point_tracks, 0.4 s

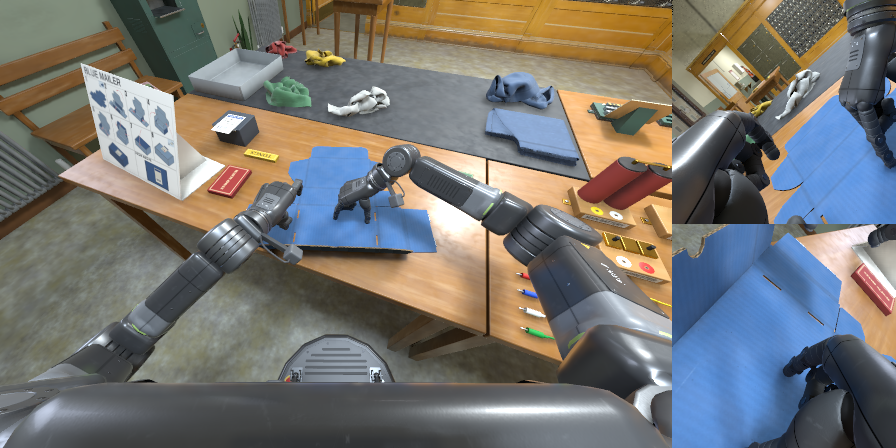R 47 -24 666, 0 58 82, -100 -2 2, 53, tips 28 2 126, 17 95 126, 6 44 74, -10 40 66, -21 39 60. L -104 -43 564, 12 7 99, -33 94 -3, 35, tips 15 -13 112, 15 -82 113, 6 -44 75, -10 -40 67, -21 -39 60. Base. Head 0 53. Camera 549, 0 -57 -82
0: (353.2, 186.3, 0.568)
1: (363.0, 215.3, 0.665)
2: (338.4, 214.8, 0.667)
3: (0.028, 0.002, 0.126)
4: (0.017, 0.095, 0.126)
5: (0.006, 0.044, 0.074)
6: (-0.010, 0.040, 0.066)
7: (-0.021, 0.039, 0.060)
10: (275.4, 196.7, 0.445)
11: (290.1, 216.2, 0.563)
12: (297.5, 195.4, 0.564)
13: (0.015, -0.013, 0.112)
14: (0.015, -0.082, 0.113)
15: (0.006, -0.044, 0.075)
16: (-0.010, -0.040, 0.067)
17: (-0.021, -0.039, 0.060)
base: (0.000, 0.000, 0.000)
head: (0.002, 0.919)

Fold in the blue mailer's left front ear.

0: (358.1, 187.6, 0.585)
1: (367.9, 215.8, 0.682)
2: (341.3, 215.1, 0.683)
3: (0.016, -0.009, 0.124)
4: (0.015, 0.092, 0.127)
5: (0.006, 0.043, 0.075)
10: (256.8, 182.5, 0.445)
11: (272.2, 216.2, 0.550)
12: (288.6, 200.5, 0.559)
base: (0.000, 0.000, -0.001)
head: (0.004, 0.917)
